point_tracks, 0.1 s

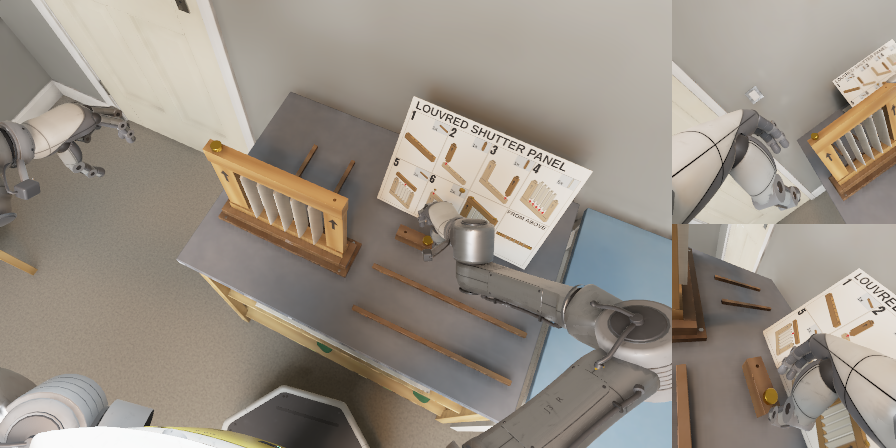R 231 25 1106, 2 42 91, -23 -88 41, 49, tips 13 18 134, 25 83 136, 6 83 136, -11 43 71. L -390 -123 785, 16 26 95, -50 85 -14, 60, tips 12 -13 134, 25 -89 135, 6 -89 135, -11 -44 71. Base. Camera 1100, -2 -42 -91
0: (438.4, 211.5, 0.997)
1: (433.7, 245.8, 1.091)
2: (424.8, 220.6, 1.120)
3: (0.013, 0.018, 0.134)
4: (0.025, 0.083, 0.136)
5: (0.006, 0.083, 0.136)
6: (-0.011, 0.043, 0.071)
10: (59.5, 119.3, 0.670)
11: (97.8, 171.3, 0.779)
12: (123.9, 133.2, 0.790)
13: (0.012, -0.013, 0.134)
14: (0.025, -0.089, 0.135)
15: (0.006, -0.089, 0.135)
16: (-0.011, -0.044, 0.071)
base: (0.000, 0.000, 0.000)

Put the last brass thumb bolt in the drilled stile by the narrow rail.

0: (437.0, 214.6, 1.011)
1: (431.7, 246.1, 1.108)
2: (424.4, 225.3, 1.132)
3: (0.014, 0.024, 0.134)
4: (0.025, 0.077, 0.136)
5: (0.006, 0.079, 0.136)
10: (59.6, 119.3, 0.670)
11: (97.8, 171.4, 0.779)
12: (124.1, 133.2, 0.790)
13: (0.013, -0.013, 0.134)
16: (-0.011, -0.044, 0.070)
